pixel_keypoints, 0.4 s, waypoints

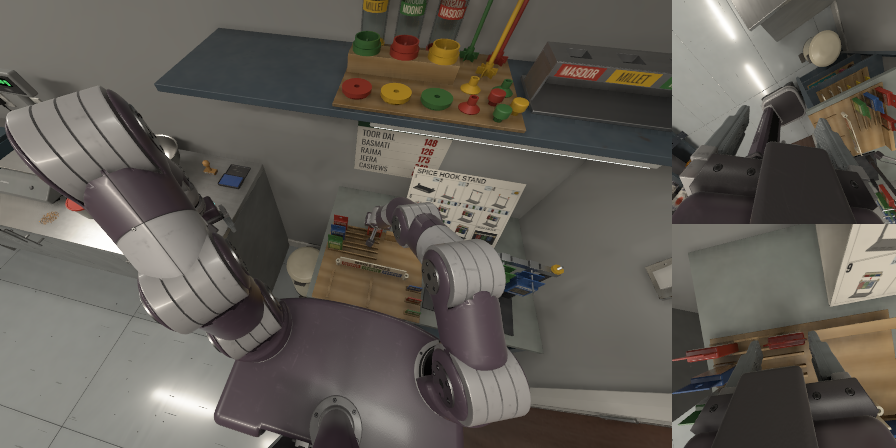R 168 -2 1016, 10 8 99, 97 20 -11, 67. L -336 33 678, -1 53 85, 81 -49 31, 94. Base. Camera 983, 0 -53 -85

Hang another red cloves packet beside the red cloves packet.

R540504541528503536548509537 L357479500 B500500500
